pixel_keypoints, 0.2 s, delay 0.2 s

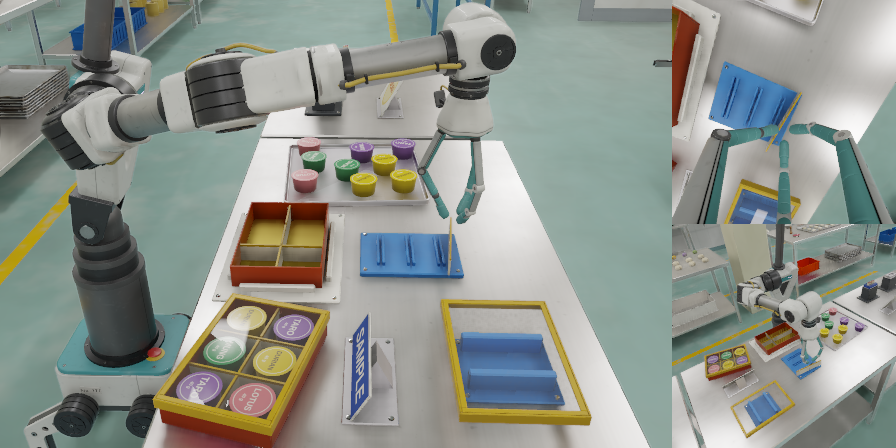R 198 -19 1048, 0 87 50, 99 8 -14, 19, tips 0 -16 199, 14 8 200, -13 8 200. Base. Camera 598, -1 -87 -50

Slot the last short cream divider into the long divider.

R624391506604489506630492505t500500500i500500500m500500500 B500500500
